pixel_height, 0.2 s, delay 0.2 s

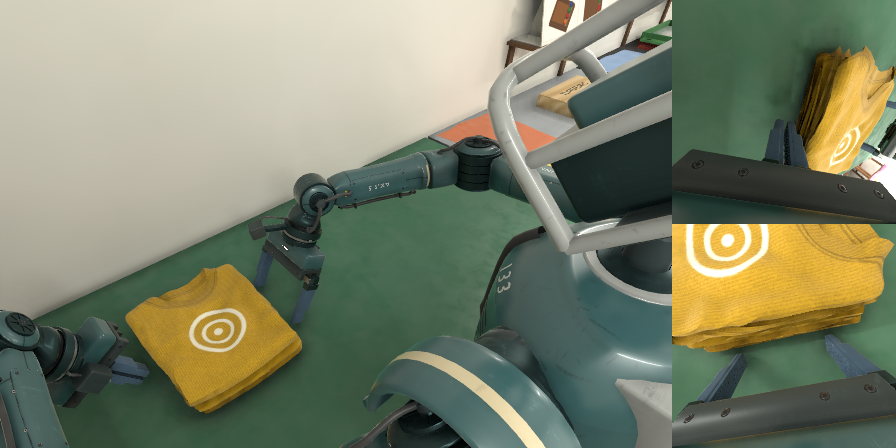R -114 618 574, -34 89 -29, -65 0 76, 109. L -313 602 405, 39 84 37, 62 -54 57, 4. Base. Camera 638, -1 62 79, 100 1 0

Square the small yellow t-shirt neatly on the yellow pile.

R273299020 L135372036500500500503
